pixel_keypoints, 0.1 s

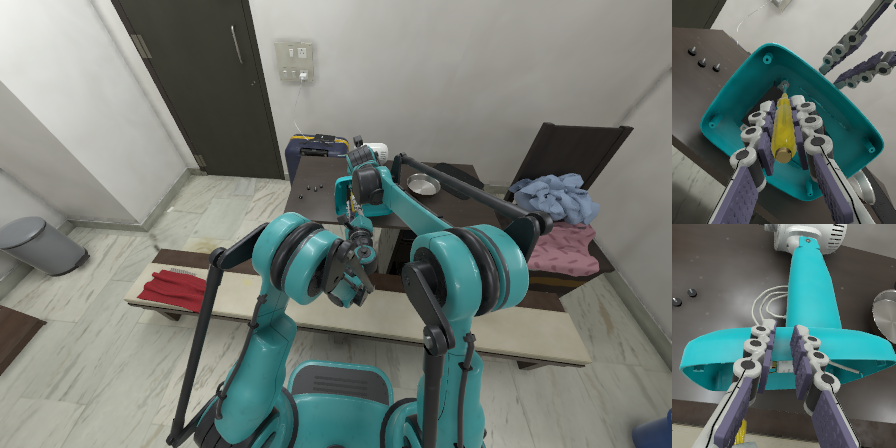R 95 -191 883, 11 -10 99, 99 8 -10, 17. L 61 -75 855, -8 -69 72, 58 -62 -53, 14. Camera 766, 0 -64 -77

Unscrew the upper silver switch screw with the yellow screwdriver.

R524416503518422503531423502 L521502504516465507515471501
